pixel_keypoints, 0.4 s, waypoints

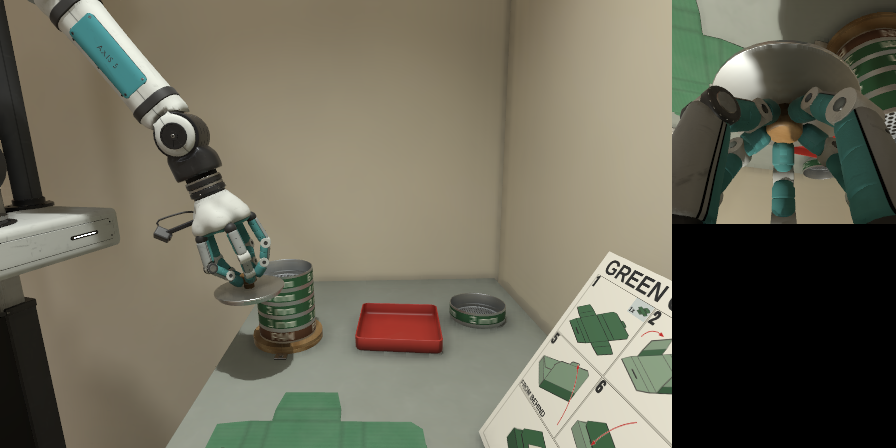R -154 87 697, 36 91 20, 66 -41 64, 22, tips 0 -19 145, 18 -6 145, 11 15 145, -12 15 145, -17 -6 145. Base. Camera 1240, -4 -98 -21

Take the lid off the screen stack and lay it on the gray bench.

R381561503403660508416647494t500509495i486505492m491489492r509489492l512505493 B500500500
